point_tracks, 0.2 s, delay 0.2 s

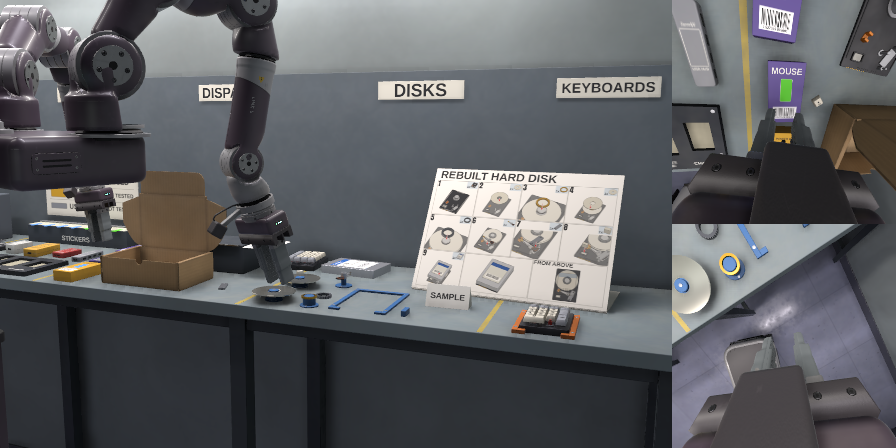R -106 95 1322, 27 91 30, 72 1 -70, 28. L -605 32 1839, 15 98 15, 87 -6 -48, 25. Base. Camera 1245, 0 -99 -15
0: (258.4, 215.0, 1.287)
1: (269.8, 273.5, 1.339)
2: (286.9, 275.1, 1.306)
10: (91.7, 189.8, 1.821)
11: (107.2, 235.1, 1.828)
12: (94.7, 235.9, 1.850)
base: (0.000, 0.000, 0.000)

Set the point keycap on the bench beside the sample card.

0: (258.0, 214.8, 1.287)
1: (269.4, 273.3, 1.339)
2: (286.5, 274.9, 1.306)
10: (86.2, 197.7, 1.809)
11: (112.8, 238.0, 1.812)
12: (108.9, 238.9, 1.851)
